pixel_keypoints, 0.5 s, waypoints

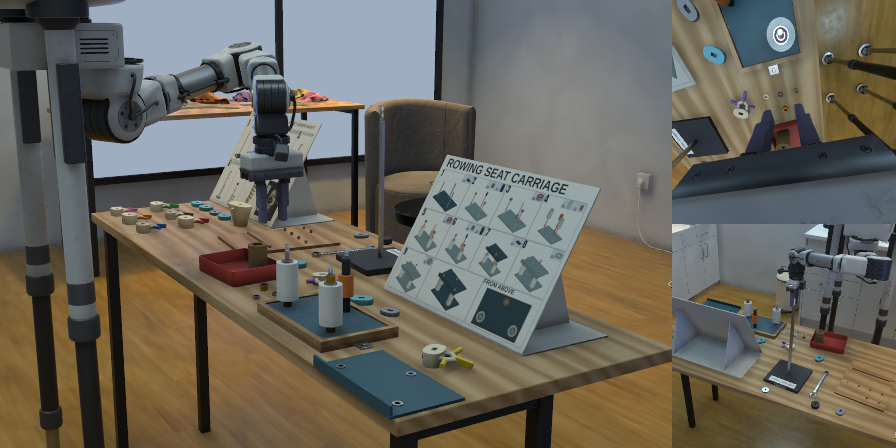R -120 -17 1714, 0 97 23, -87 12 -49, 30. Base. Camera 539, 0 -97 -23

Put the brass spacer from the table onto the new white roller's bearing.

R427439547437524545417529547 B500500500
